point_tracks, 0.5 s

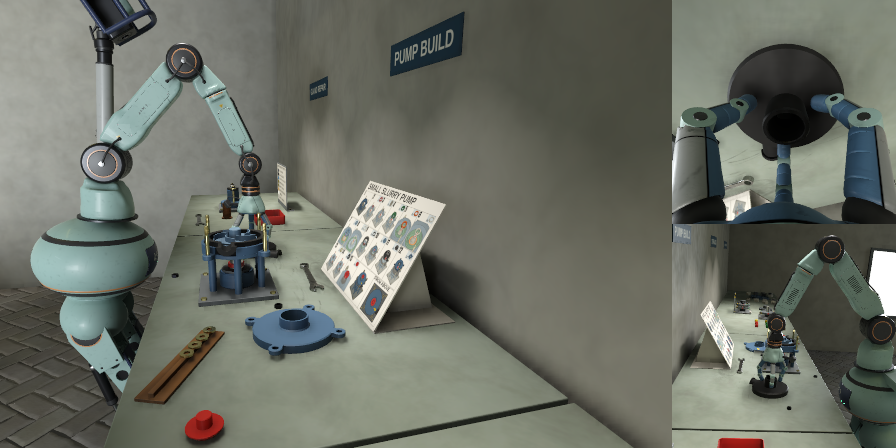R -281 50 1413, -1 98 21, 73 -14 67, 70, tips 0 -43 147, 37 21 147, -38 22 146. Base. Camera 1258, 1 -98 -22
0: (250.3, 202.6, 1.387)
1: (239.9, 240.0, 1.383)
2: (262.8, 235.6, 1.443)
3: (0.000, -0.043, 0.147)
4: (0.037, 0.021, 0.147)
5: (-0.038, 0.022, 0.146)
base: (0.000, 0.000, 0.000)

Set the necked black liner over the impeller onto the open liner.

0: (250.3, 202.6, 1.387)
1: (243.1, 239.4, 1.391)
2: (259.9, 236.1, 1.435)
3: (0.000, -0.030, 0.147)
4: (0.027, 0.015, 0.147)
5: (-0.028, 0.016, 0.146)
